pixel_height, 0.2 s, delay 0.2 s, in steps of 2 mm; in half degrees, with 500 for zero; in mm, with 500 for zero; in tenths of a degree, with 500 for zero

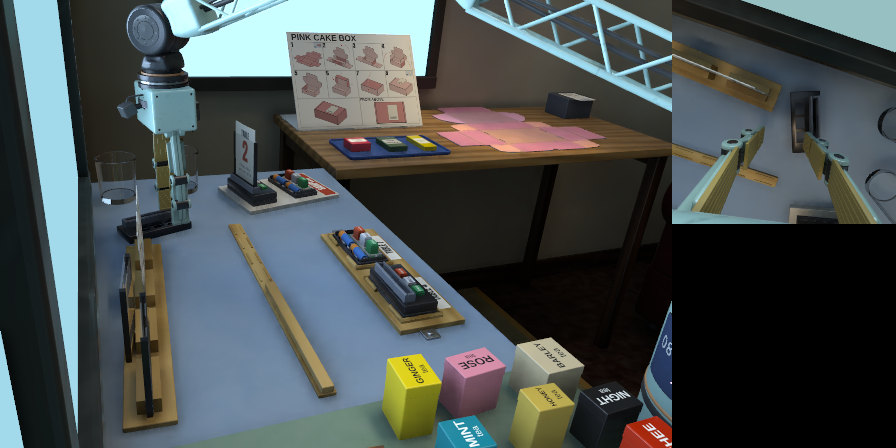R -297 468 1089, 3 100 -1, -53 2 85, 77. Base. Camera 1402, 3 41 91, 100 -7 0

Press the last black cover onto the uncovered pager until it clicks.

R152200465501481503499 B500500500
